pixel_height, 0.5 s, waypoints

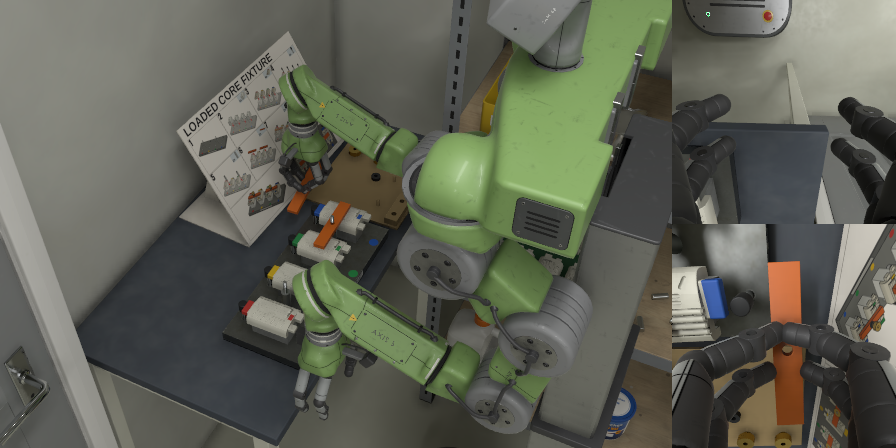R -88 1262 1407, -1 100 1, -90 -1 44, 0, tips 19 -5 142, 18 5 141, -18 20 146, -18 -14 145. L -39 1252 870, 0 100 -1, -45 0 -90, 80, tips 19 48 146, 18 -48 146, -18 -48 146, -18 48 147. Base. Camera 1355, -1 70 71, 100 2 0

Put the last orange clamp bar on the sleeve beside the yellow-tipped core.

R277212131499499500500t500503498i500495497m500478492r500520490 L326387103500500500501t500500500i500499500m500499500r500500500 B500500500
